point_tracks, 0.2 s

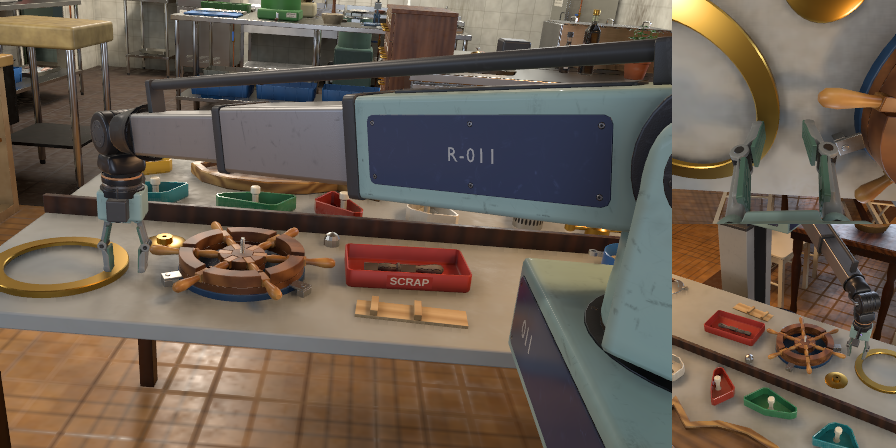R -360 66 1095, -7 93 35, 99 4 10, 44. Base. Camera 500, 7 -93 -36
0: (121.9, 194.9, 1.053)
1: (105.7, 260.7, 1.092)
2: (144.1, 262.0, 1.098)
base: (0.000, 0.000, 0.000)

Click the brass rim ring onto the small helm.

0: (119.9, 182.2, 1.046)
1: (104.2, 248.9, 1.085)
2: (142.8, 250.3, 1.091)
